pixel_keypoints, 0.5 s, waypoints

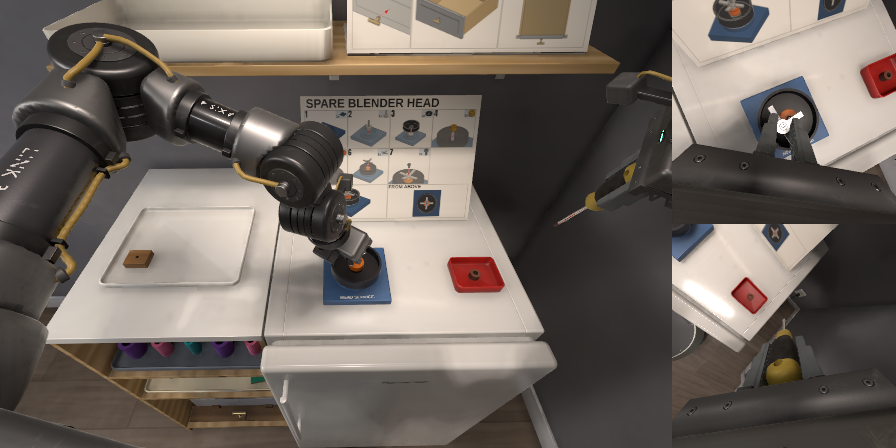R 377 -47 425, 11 33 94, 48 -84 24, 33. L 26 50 619, 27 32 91, 82 41 -39, 18. Base. Head 12 46. Camera 587, 0 -69 -73

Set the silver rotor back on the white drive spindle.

R858368498773456508778437489 L504513521524543522516536511 B500500500 E499500
